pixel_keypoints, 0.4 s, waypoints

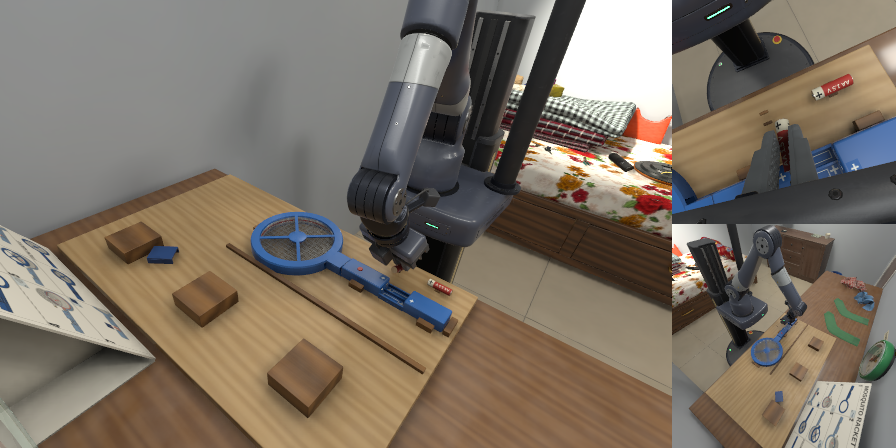R 129 72 695, 32 51 80, 70 45 -56, 12. Camera 528, 6 -82 -57

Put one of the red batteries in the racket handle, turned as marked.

R535495534563558474565568474
